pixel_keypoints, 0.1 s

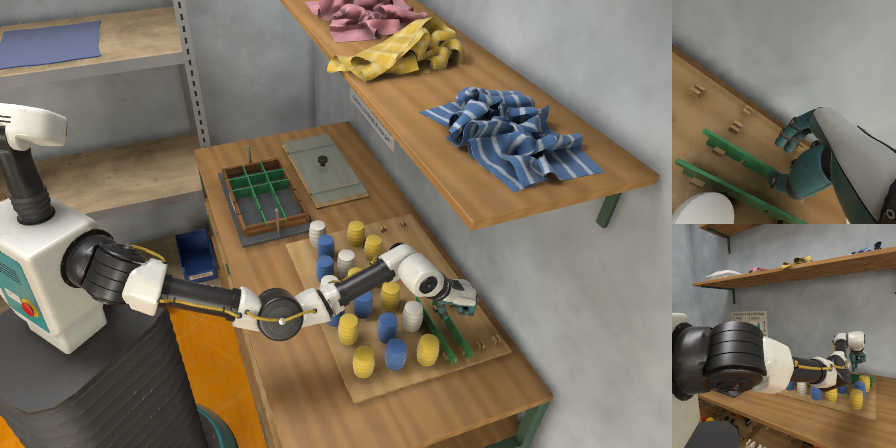R 290 214 1337, 9 73 68, 94 -29 20, 32, tips 15 23 125, 24 70 126, 7 70 125, -10 40 66, -21 39 59. Base. Camera 1116, 0 -76 -65

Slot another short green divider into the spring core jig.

R618592514608644514623635512t500506500i500493500m500495500r500500499l500500500 B500500500
